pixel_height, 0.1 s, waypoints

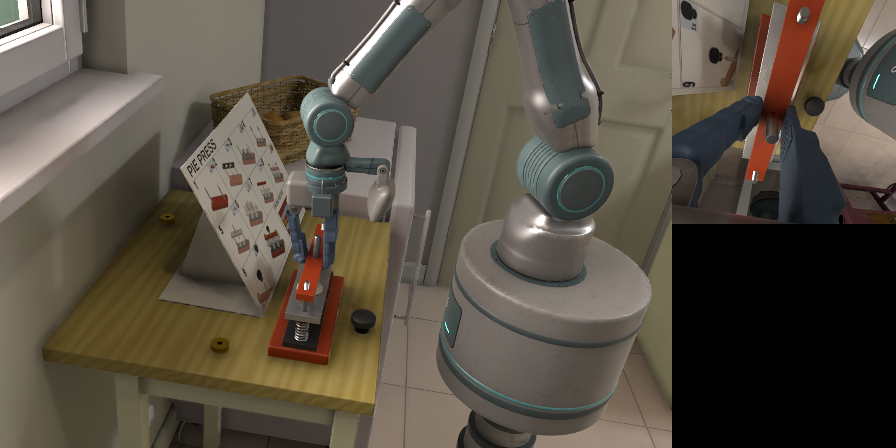R 45 579 951, 9 100 0, 99 -9 -11, 27. Base. Camera 710, 5 47 88, 99 -11 0

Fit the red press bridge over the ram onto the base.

R322258128500500499491 B500500500
